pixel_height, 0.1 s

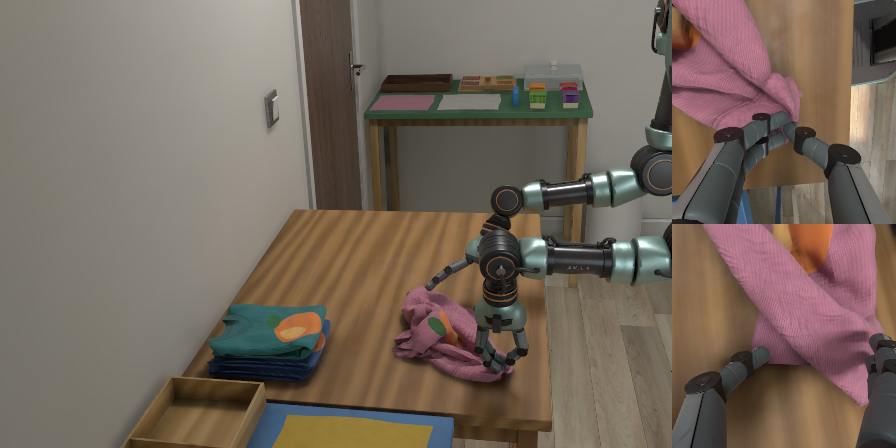R 231 837 1471, -42 83 -38, -89 -30 33, 95, tips 0 -23 145, 12 89 139, -12 90 139. L 251 817 1209, 5 99 13, 94 0 -35, 0, tips 0 8 146, 12 -4 147, -12 -5 146. Base. Camera 861, -3 39 92, 100 7 0

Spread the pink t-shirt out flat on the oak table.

R471300021504500497503t500497501i500501500m500499500 L500361043500500500501t500475486i500518490m500518491 B500500500
